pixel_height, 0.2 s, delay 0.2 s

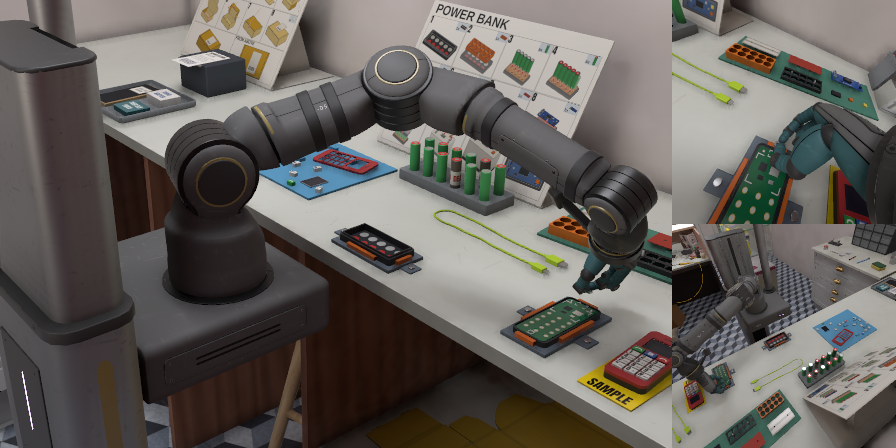R 339 609 1044, -37 90 22, 82 20 54, 0, tips 15 30 91, 16 45 92, 5 37 58. Base. Camera 640, 0 44 90, 100 0 0

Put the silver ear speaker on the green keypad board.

R592302023500499499500t500503499i500498499m500500500 B500500500
